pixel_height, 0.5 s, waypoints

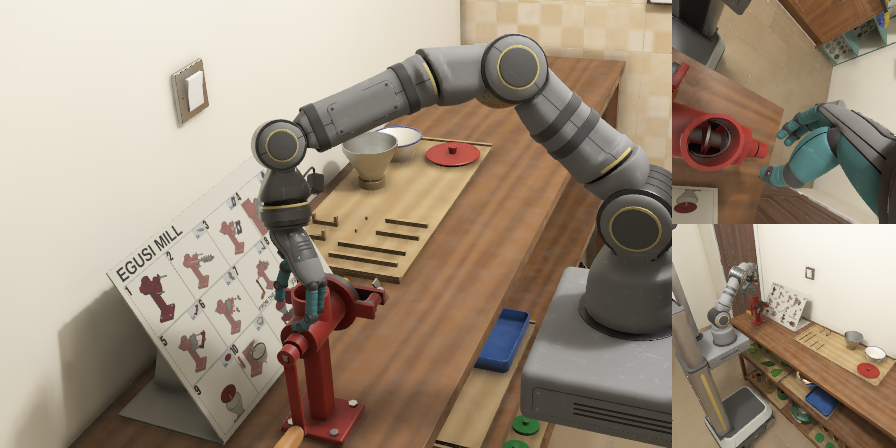R -109 667 1020, -37 92 12, 54 32 -77, 40, tips 13 13 104, 18 65 106, 4 65 105. Base. Camera 909, -4 47 88, 100 8 0

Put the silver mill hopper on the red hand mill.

R278264270472571512501t500500500i500500500m500500500 B500500500
